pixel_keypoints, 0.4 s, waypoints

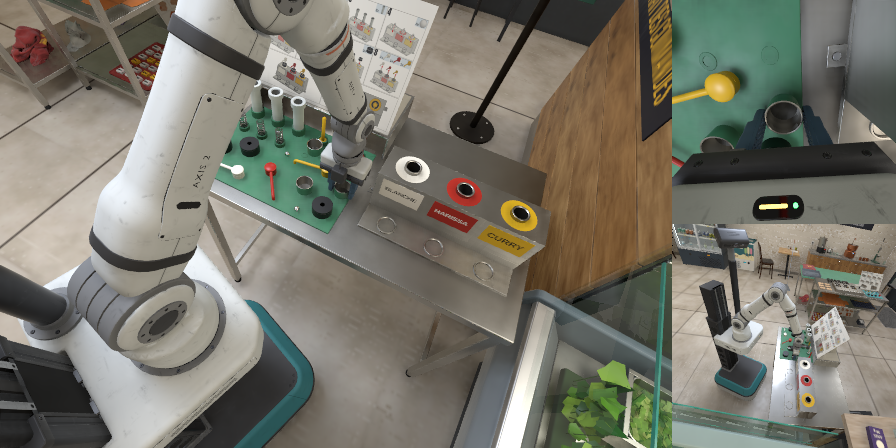R 14 -88 828, -8 52 85, 89 43 -17, 46. Base. Camera 687, 9 -52 -85

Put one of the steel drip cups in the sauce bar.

R510398497496441495514452499
